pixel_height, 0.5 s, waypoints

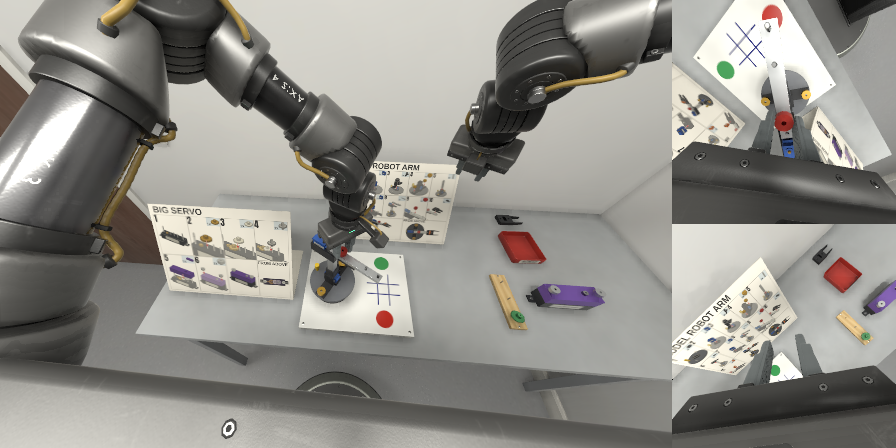R 310 320 425, 29 87 41, 81 0 -58, 32. L 16 465 306, -4 100 3, -84 -1 -54, 25. Base. Head 5 50. Camera 726, 0 77 64, 100 0 0

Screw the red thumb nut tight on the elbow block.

R469171406500500500500 L342249261497561501515 B500500500
